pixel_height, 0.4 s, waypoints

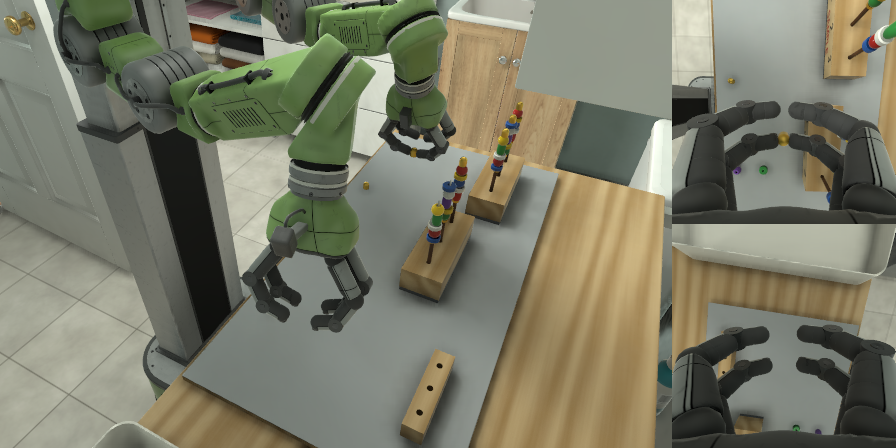R -35 440 361, -10 94 -32, -95 0 31, 24, tips 18 -21 130, 18 20 131, -18 20 130, -18 -20 130. L 146 467 767, 17 93 32, 88 0 -47, 7, tips 18 11 131, 18 -11 131, -18 -12 131, -18 12 131. Base. Camera 649, 0 64 77, 100 0 0

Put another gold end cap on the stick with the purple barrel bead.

R304317208500500500499t500500500i500500500m500500499r500500499 L447154219499500500499t500501500i500500500m500506497r500494497 B500500500
